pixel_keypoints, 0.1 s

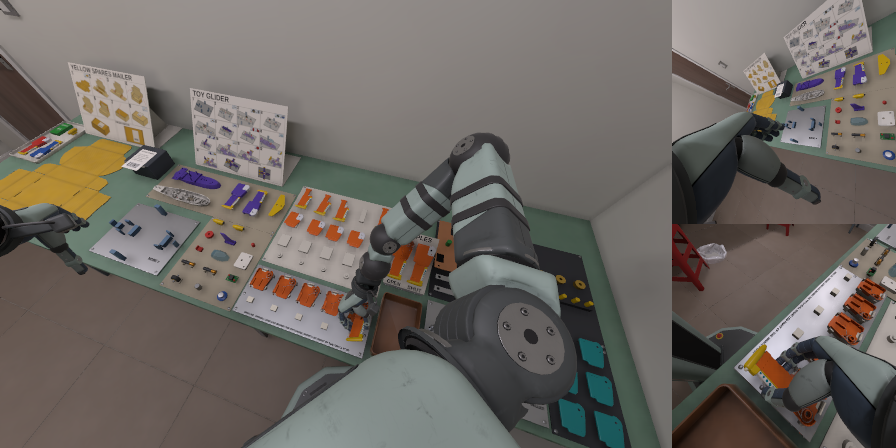R 58 269 663, 34 87 35, -88 17 44, 32, tips 13 17 104, 20 61 105, 5 61 105, -9 36 47. L -425 35 415, 0 58 81, 52 69 -50, 81, tips 13 10 103, 18 -89 104, 3 -89 105, -11 -90 102. Base. Head -31 54. Camera 748, 0 -58 -81

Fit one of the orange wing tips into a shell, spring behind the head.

R511596496528651509514649497t502521494i499489498m500489497r500500500 L167457500
